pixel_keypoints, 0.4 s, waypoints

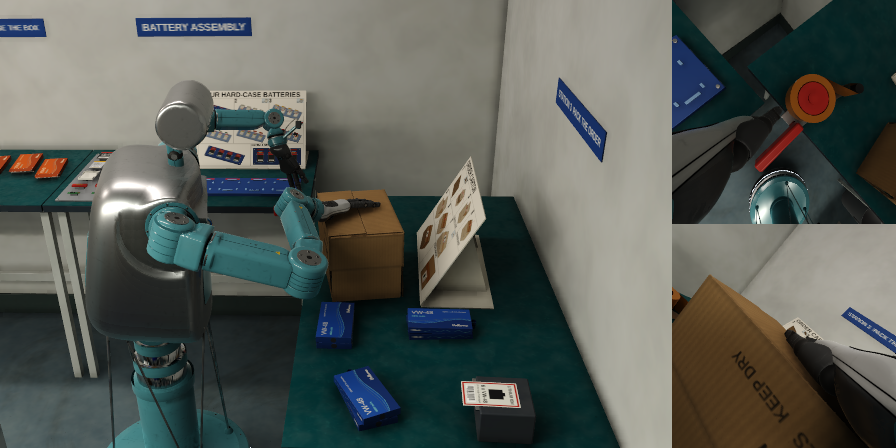R 34 18 2036, 39 70 60, 78 -59 19, 31, tips 58 103 74, 27 144 97, 4 154 101. L -146 -131 2374, 12 77 -62, -23 -59 -78, 28, tips 56 -104 74, 27 -140 101, 5 -153 102. Base. Camera 1066, -1 -90 -45

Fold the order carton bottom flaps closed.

R495465502505520502517506501t503499501i499495505m501495505 L450413512459440511457459512t500500500i501497496 B500500500
